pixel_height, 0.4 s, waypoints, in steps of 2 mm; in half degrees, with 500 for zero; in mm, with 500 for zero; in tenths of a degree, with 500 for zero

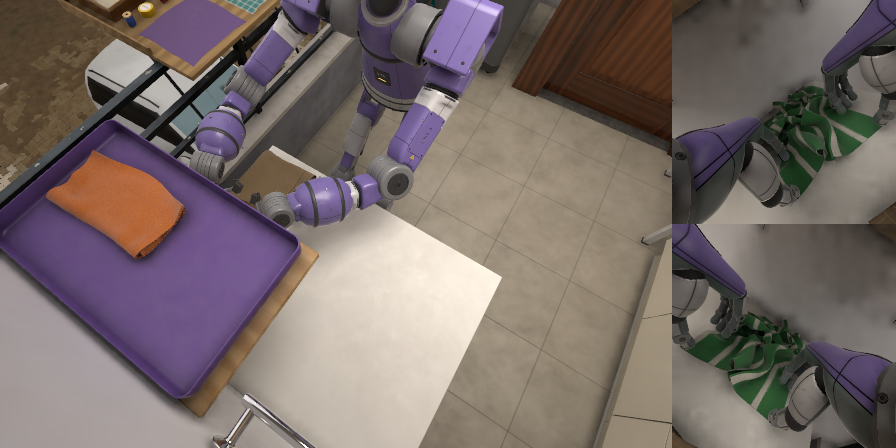R -359 903 356, 0 100 -8, -44 -7 -90, 38, tips 15 20 125, 21 74 125, 4 73 125, -13 74 121. L -239 903 275, -7 100 -3, 67 7 74, 38, tips 15 -20 125, 21 -73 125, 4 -73 126, -12 -74 122. Base. Camera 1739, -1 92 40, 100 1 0

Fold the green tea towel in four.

R213241408504500500501t500500500m500500500 L253267408502500497501t500500500i500499500
